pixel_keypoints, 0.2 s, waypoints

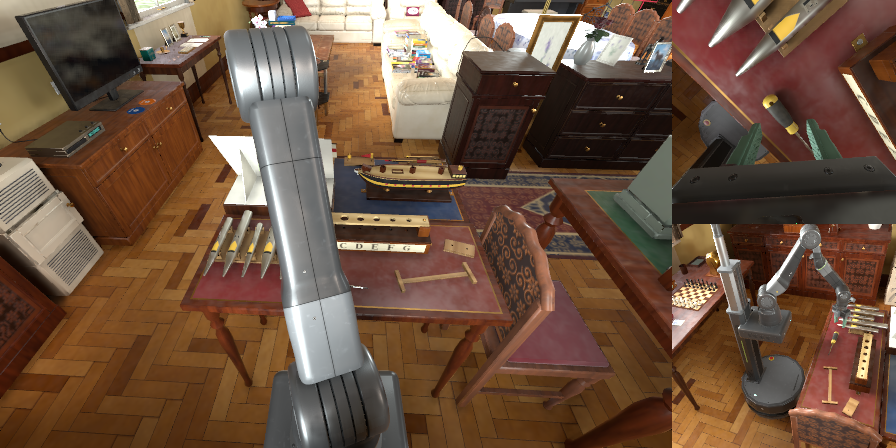R -70 79 882, 0 73 68, 60 -55 58, 57. Base. Head 0 43. Camera 796, 0 -73 -68

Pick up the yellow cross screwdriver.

R472511513469568507479540516 B500500500
